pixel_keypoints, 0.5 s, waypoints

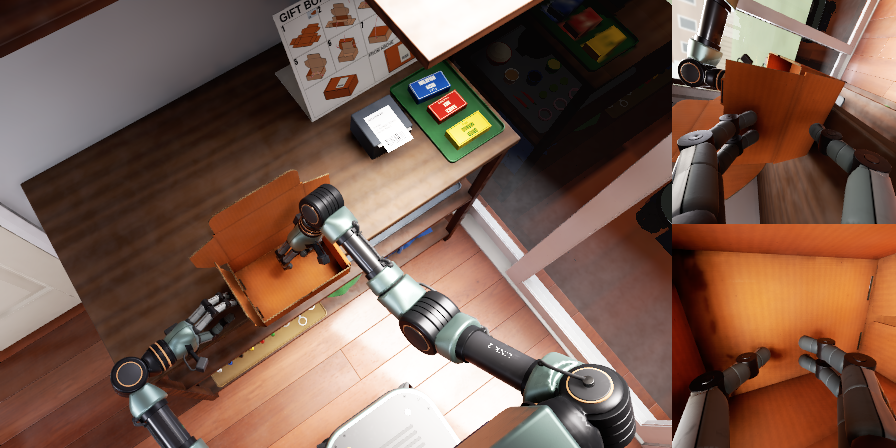R -96 79 1251, -29 50 82, -78 38 -50, 31, tips 0 -24 144, 12 24 146, -12 24 146. L -236 188 1139, 72 -48 51, -11 64 76, 56, tips 0 37 145, 12 -37 147, -12 -36 147. Base. Camera 2089, 1 -34 -94

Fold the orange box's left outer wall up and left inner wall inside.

R472513510472542513449559505t500482504i500500500m500500500 L365638500401613520413586522t500500500i500501500m500500500 B500500500
